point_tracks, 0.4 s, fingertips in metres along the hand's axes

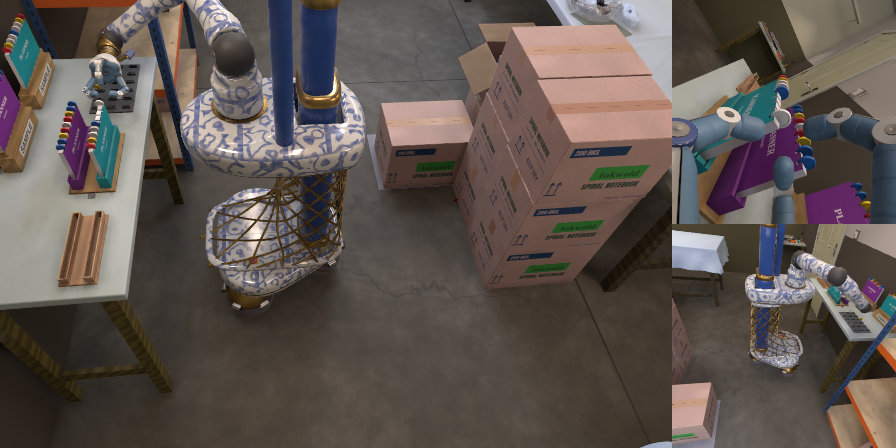R -665 -375 1469, 16 79 -59, -79 -25 -55, 35, tips 0 -25 133, 22 13 133, -22 12 133. Base. Camera 1915, 6 -59 -80
0: (105.3, 65.0, 1.540)
1: (111.1, 94.6, 1.485)
2: (90.9, 87.1, 1.454)
3 thumb: (0.000, -0.025, 0.133)
4 index: (0.022, 0.013, 0.133)
5 middle: (-0.022, 0.012, 0.133)
base: (0.000, 0.000, 0.000)

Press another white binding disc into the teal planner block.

0: (98.0, 56.7, 1.514)
1: (110.0, 91.7, 1.485)
2: (90.4, 85.5, 1.446)
5 middle: (-0.022, 0.013, 0.133)
